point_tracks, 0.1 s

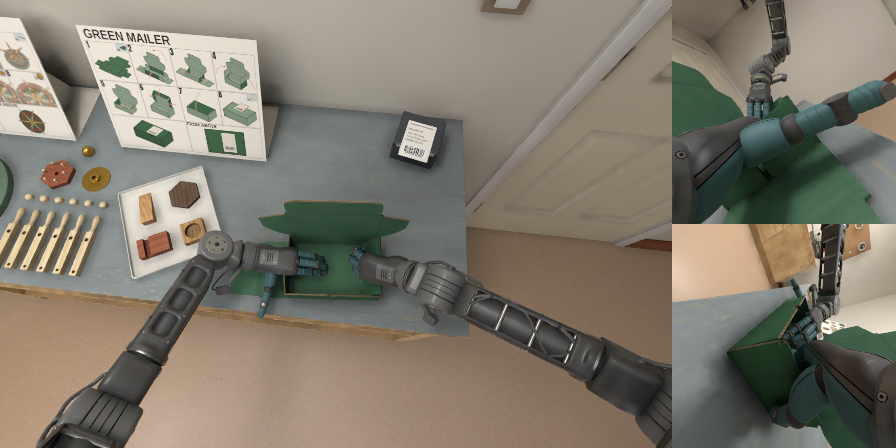R 88 84 790, 1 -24 97, -100 -1 1, 39, tips 15 23 124, 21 80 125, 4 74 126, -13 68 122. L -81 123 824, 47 32 82, -88 11 46, 89, tips 122 -2 32, 17 -106 124, 5 -108 125, -12 -102 121. Base. Head 0 69. Camera 1618, 0 -36 -93
0: (377.4, 278.5, 0.674)
1: (384.1, 258.3, 0.790)
2: (359.4, 258.0, 0.790)
3: (0.015, 0.023, 0.124)
4: (0.021, 0.080, 0.125)
5: (0.004, 0.074, 0.126)
6: (-0.013, 0.068, 0.122)
10: (272.5, 261.7, 0.725)
11: (284.9, 273.1, 0.849)
12: (321.3, 271.3, 0.799)
13: (0.122, -0.002, 0.032)
14: (0.017, -0.106, 0.124)
15: (0.005, -0.108, 0.125)
16: (-0.012, -0.102, 0.121)
base: (0.000, 0.000, 0.000)
head: (-0.001, 1.200)

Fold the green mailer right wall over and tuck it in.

0: (377.0, 279.9, 0.677)
1: (385.1, 259.4, 0.791)
2: (362.0, 259.4, 0.794)
3: (0.015, 0.027, 0.124)
6: (-0.013, 0.063, 0.122)
10: (274.1, 265.4, 0.741)
11: (288.2, 277.6, 0.860)
12: (319.0, 275.9, 0.817)
13: (0.122, -0.001, 0.031)
14: (0.017, -0.102, 0.125)
15: (0.006, -0.102, 0.126)
16: (-0.013, -0.102, 0.121)
head: (0.002, 1.199)
